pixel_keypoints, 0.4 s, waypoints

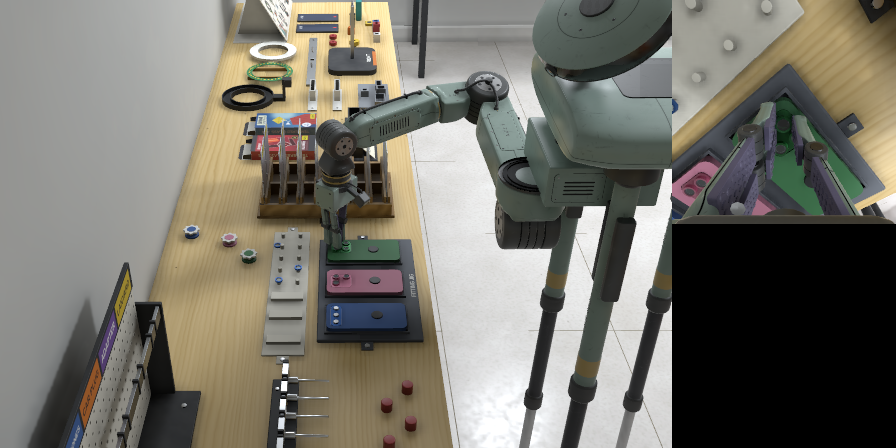R 2 27 1900, 0 83 56, 64 -43 64, 15. Base. Camera 1120, -1 -83 -55

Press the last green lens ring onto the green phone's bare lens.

R499448499493523497507508502 B500500500
